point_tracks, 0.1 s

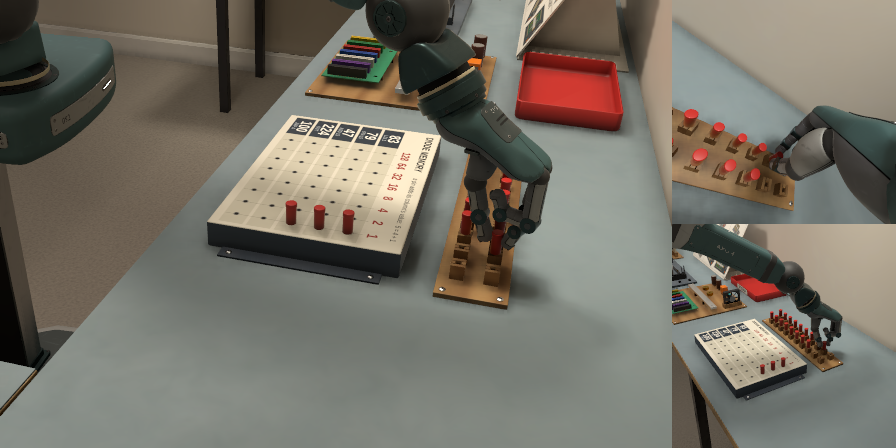R 162 9 788, -4 86 51, 86 29 -42, 1, tips 15 34 124, 16 58 126, 6 43 74. Camera 447, 4 -86 -51
0: (516.6, 120.5, 0.727)
1: (487.8, 228.9, 0.793)
2: (507.8, 235.0, 0.784)
3: (0.015, 0.034, 0.124)
4: (0.016, 0.058, 0.126)
5: (0.006, 0.043, 0.074)

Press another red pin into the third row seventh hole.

0: (516.3, 120.9, 0.727)
1: (487.8, 229.2, 0.793)
2: (507.2, 235.1, 0.784)
3: (0.017, 0.047, 0.119)
4: (0.019, 0.043, 0.120)
5: (0.007, 0.043, 0.071)
